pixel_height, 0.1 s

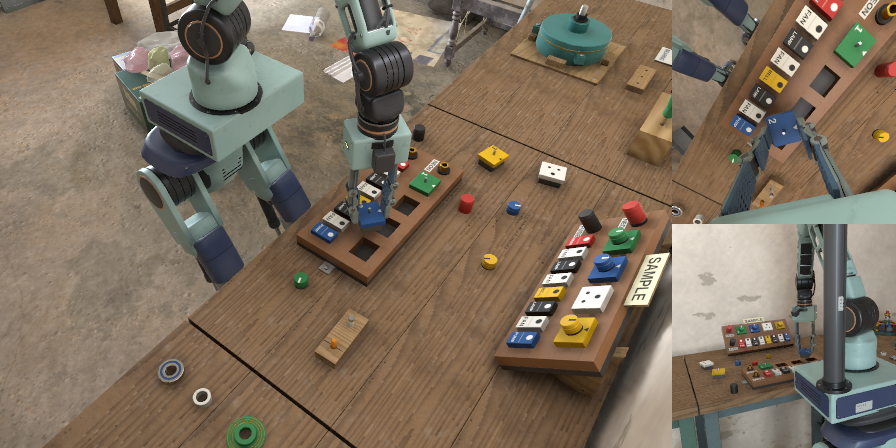R 72 681 665, 0 100 -1, 97 0 24, 45. Base. Camera 777, 1 74 68, 100 -2 0

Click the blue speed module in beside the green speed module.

R390194094501553500489 B500500500
